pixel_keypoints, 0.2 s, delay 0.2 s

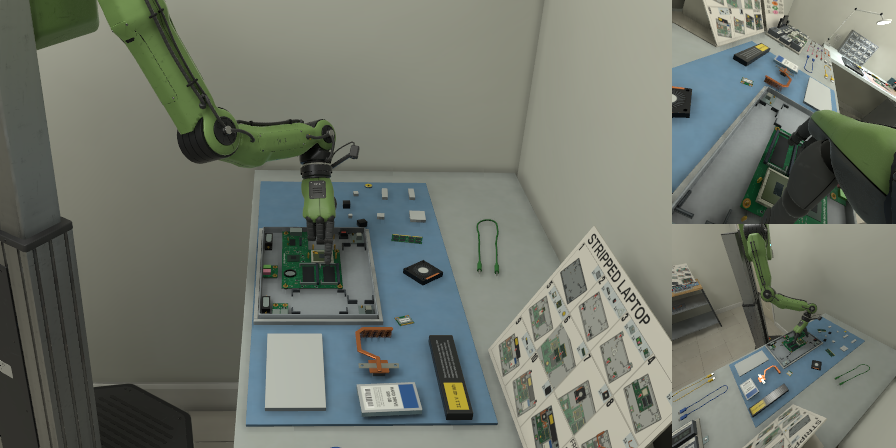R -17 41 1796, 6 87 50, 0 50 -87, 72, tips 15 -12 123, 15 106 124, 7 43 74, -10 40 66. Base. Camera 978, 4 -87 -49

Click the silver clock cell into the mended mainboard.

R489452503492512503492546503t500500500i500499500m499500500r500500499 B536499485
